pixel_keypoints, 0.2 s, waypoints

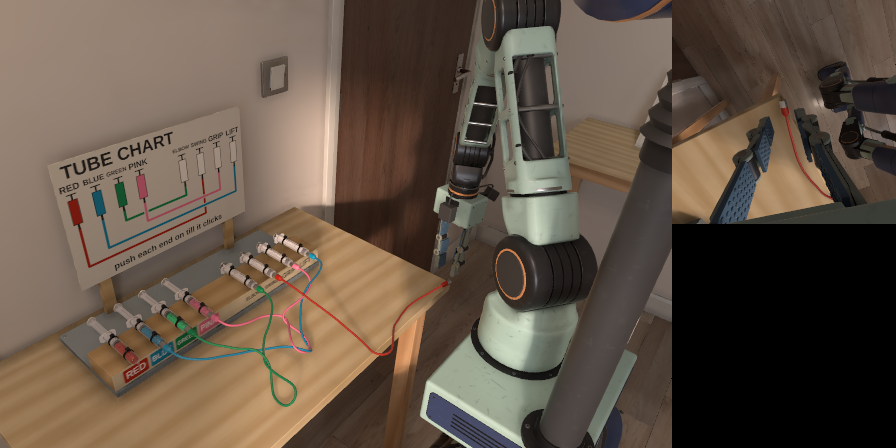R 259 88 1216, -6 85 52, 63 43 -65, 32. Base. Camera 781, 4 -84 -53

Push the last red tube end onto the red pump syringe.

R619505511602562512618578512 B500500500
